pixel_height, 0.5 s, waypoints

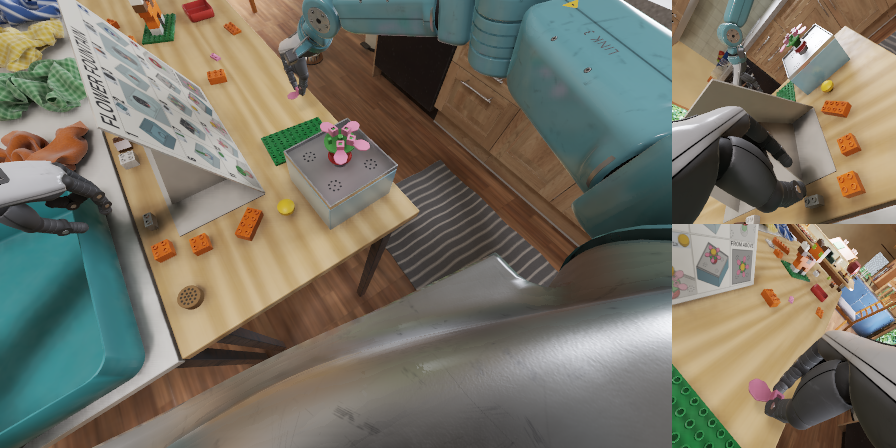R -89 410 577, 0 100 0, -63 0 77, 0, tips 15 35 125, 16 58 125, 7 43 69. L -353 333 182, -4 99 12, -65 7 -76, 11, tips 15 -28 124, 15 -65 126, 6 -43 74. Base. Camera 490, 0 89 46, 100 0 0

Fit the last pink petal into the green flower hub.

R306089141499517500499t501511497i502489496m500500495 L089216158500500500499t500499500i500500500m500500500
